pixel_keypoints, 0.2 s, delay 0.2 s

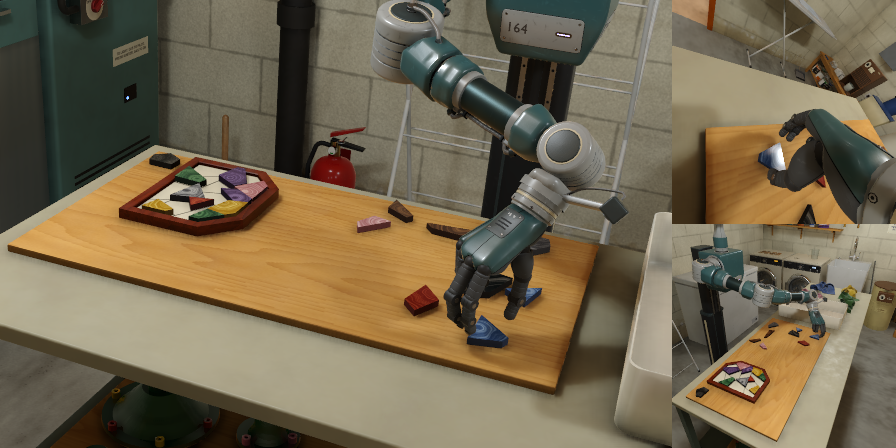R 191 115 1200, -8 90 43, -86 15 -48, 54, tips 15 12 124, 23 81 125, 6 81 125, -10 41 66, -21 39 60. Base. Camera 656, 7 -90 -43

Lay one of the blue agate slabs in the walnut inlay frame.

R663517505672635506624654504t500500500i500501500m500500500l500500500 B500500500
